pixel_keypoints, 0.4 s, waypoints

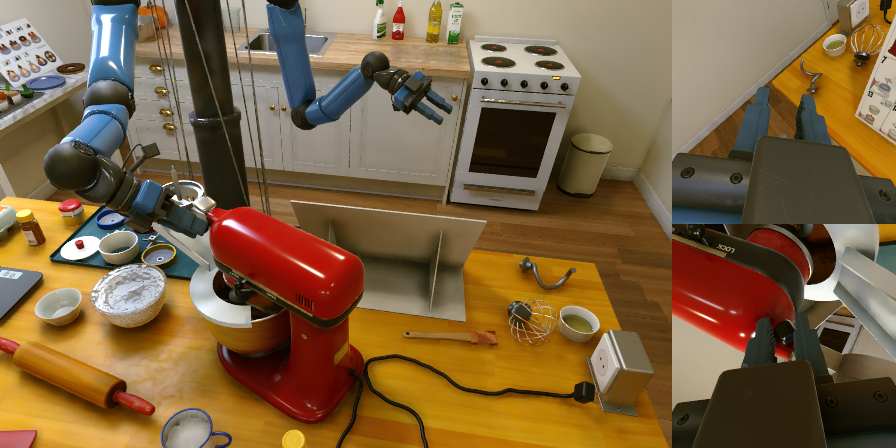R -258 7 856, 70 44 56, -68 17 72, 21. L 269 -277 1171, 74 62 -25, -66 74 -11, 27. Base. Camera 837, 1 -80 -60

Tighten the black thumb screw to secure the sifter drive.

R298459502366501497355508504 L568296500599345500611325500 B500500500
